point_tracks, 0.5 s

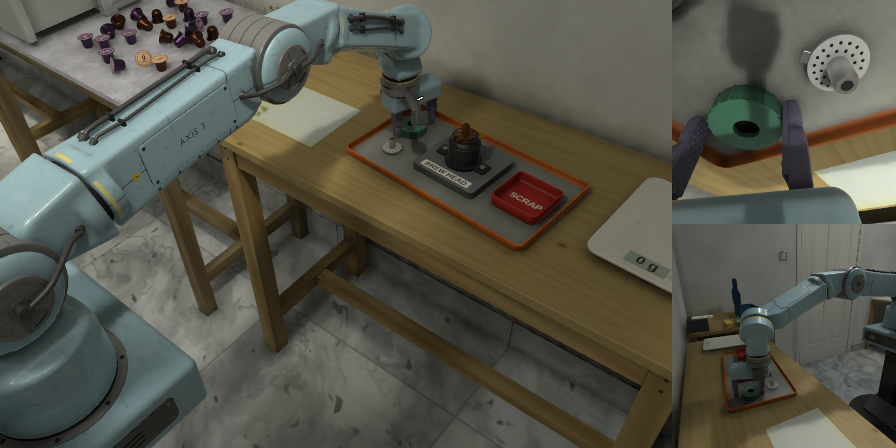R 119 -175 1167, 7 71 70, -87 39 -31, 63. Base. Camera 698, -6 -73 -68
0: (399.3, 71.8, 1.083)
1: (417.6, 121.1, 1.180)
2: (380.2, 136.4, 1.154)
base: (0.000, 0.000, 0.000)

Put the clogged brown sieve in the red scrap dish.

0: (397.9, 64.5, 1.073)
1: (415.8, 115.6, 1.170)
2: (377.9, 130.2, 1.143)
